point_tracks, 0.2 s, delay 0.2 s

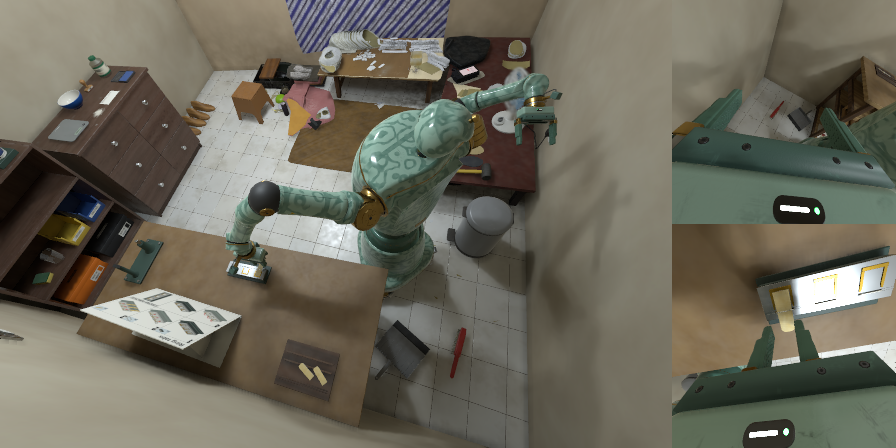R -305 156 1198, 13 47 87, -96 -15 23, 29. L 731 -302 1093, 1 100 -3, -100 1 0, 110. Base. Camera 1141, -14 -46 -87
0: (247.1, 250.3, 1.094)
1: (264.4, 263.1, 1.193)
2: (253.3, 260.9, 1.204)
10: (534.0, 108.0, 1.096)
11: (517.1, 140.6, 1.093)
12: (552.8, 140.3, 1.093)
base: (0.000, 0.000, 0.000)

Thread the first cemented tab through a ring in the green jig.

0: (250.7, 266.4, 1.050)
1: (269.8, 277.6, 1.148)
2: (257.9, 277.6, 1.157)
10: (534.1, 108.0, 1.096)
11: (517.2, 140.7, 1.093)
12: (552.8, 140.4, 1.092)
